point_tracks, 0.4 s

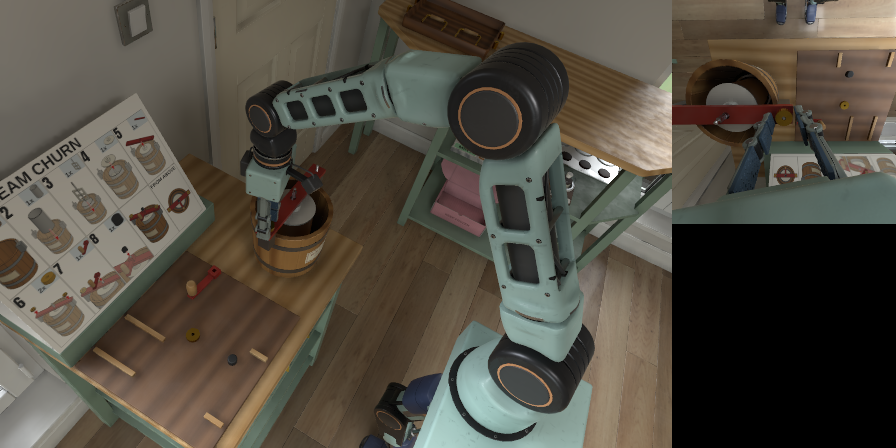R -135 -5 900, -16 60 79, -24 75 -62, 38. Base. Camera 1749, 16 -60 -78
0: (269.7, 179.8, 0.805)
1: (271.7, 209.8, 0.918)
2: (262.1, 231.6, 0.882)
base: (0.000, 0.000, 0.000)

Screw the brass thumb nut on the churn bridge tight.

0: (269.6, 179.9, 0.806)
1: (259.5, 210.7, 0.913)
2: (274.5, 231.0, 0.888)
